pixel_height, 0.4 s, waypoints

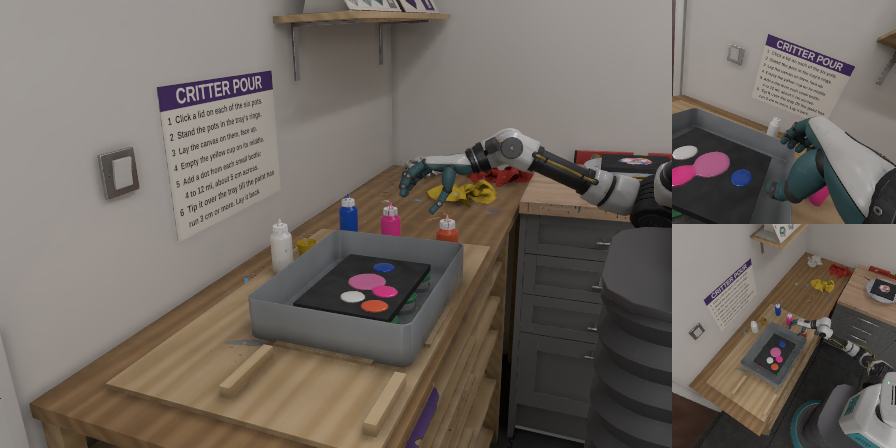R 168 357 1221, -53 83 -14, -80 -44 41, 60, tips 15 9 125, 21 84 125, 4 84 125, -13 85 122, -28 87 109. Base. Camera 568, -1 32 95, 100 4 0

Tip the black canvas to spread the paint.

R418199210500500500501t500500500i500500500m500500500r500500500l500500500 B468574457
